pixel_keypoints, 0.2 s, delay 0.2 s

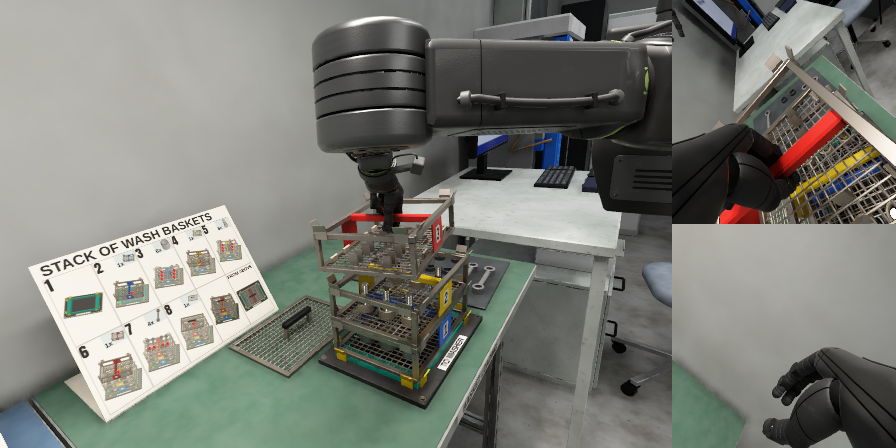R 229 -288 1051, -23 83 51, -77 -47 42, 21, tips 12 23 105, 20 56 106, 5 56 106, -8 34 56, -18 33 50. L 101 7 723, -2 97 26, -41 23 -88, 0, tips 13 -40 102, 20 -42 104, 4 -37 100, -8 -36 47, -18 -35 43. Base. Camera 502, -8 -95 -31

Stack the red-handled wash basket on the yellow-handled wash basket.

R597276500587346502576340498t500500500i500500500m500500500r500500500l500500500 L570415520564510522567506520t504468478i494520488m499514489r500500500l500500500 B500500500
